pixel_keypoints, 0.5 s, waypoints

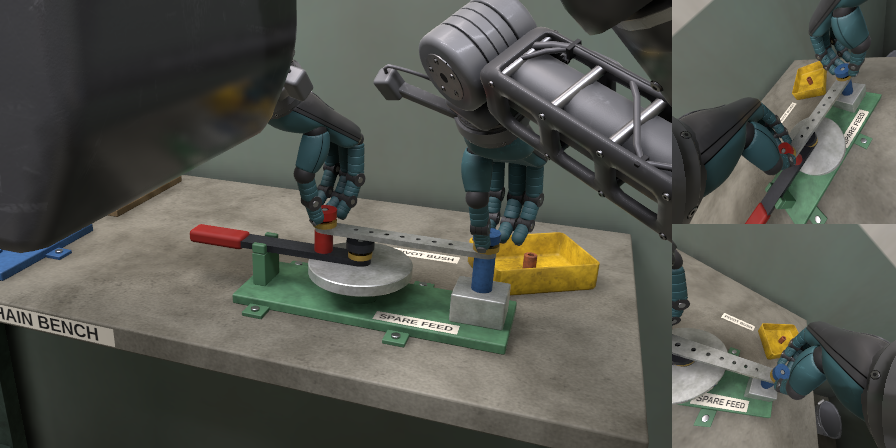R 155 9 714, -2 93 37, 56 -30 77, 19, tips 13 29 124, 21 63 125, 4 62 124, -13 59 122. L -8 -17 768, -2 93 37, -72 24 -65, 17, tips 16 -29 124, 22 -60 125, 3 -61 125, -13 -56 122. Base. Camera 383, 1 -93 -38

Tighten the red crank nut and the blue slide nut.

R661337503644514511654504495t506516495i500491497m500496498r500500500 L493312502483477508497470496t494488496i499506498m501505498r500500500 B500500500
